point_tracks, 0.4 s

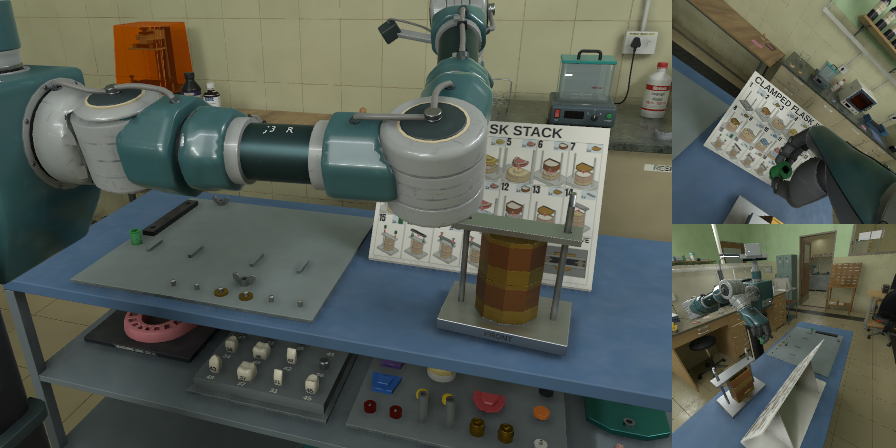R 190 -147 928, 2 91 41, 35 -39 85, 16, tips 15 31 124, 23 62 125, 7 63 125, -10 43 56, -22 42 51. Base. Camera 1397, -2 -91 -41
0: (456.1, 58.3, 0.878)
1: (448.9, 136.6, 0.912)
2: (452.9, 130.9, 0.943)
3: (0.015, 0.031, 0.124)
4: (0.023, 0.062, 0.125)
5: (0.007, 0.063, 0.125)
6: (-0.010, 0.043, 0.056)
7: (-0.022, 0.042, 0.051)
base: (0.000, 0.000, 0.000)

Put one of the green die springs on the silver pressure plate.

0: (522.0, 63.6, 0.810)
1: (511.9, 146.7, 0.849)
2: (513.5, 142.9, 0.868)
3: (0.016, 0.045, 0.120)
4: (0.022, 0.056, 0.123)
5: (0.006, 0.056, 0.122)
7: (-0.021, 0.041, 0.051)
